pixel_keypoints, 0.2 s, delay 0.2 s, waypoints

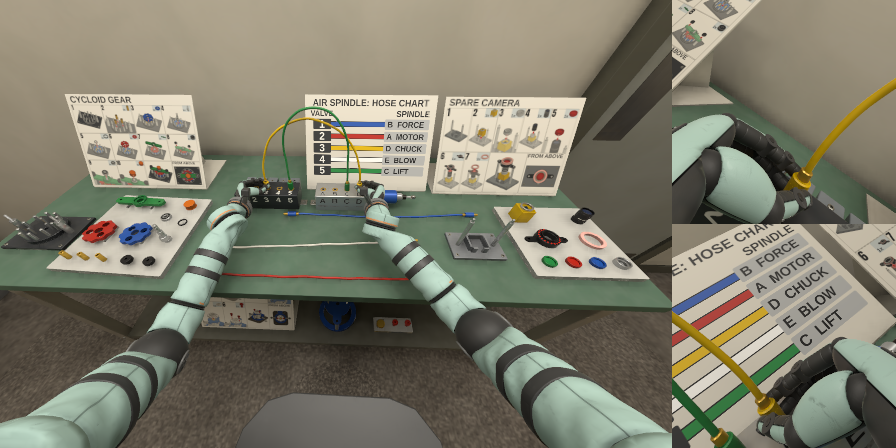R 77 -118 697, -60 -39 70, 79 -44 43, 10, tips 13 27 104, 18 50 106, 3 50 106. L -224 -124 706, 64 -36 68, 74 52 -42, 10, tips 14 -28 104, 19 -50 106, 4 -50 106. Base. Camera 515, -1 -67 -74

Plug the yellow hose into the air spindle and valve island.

R553460501519446498528439504t500496499i500503499m500504499 L392456502432444499425436504t500504499i500497499m500495499 B500501499
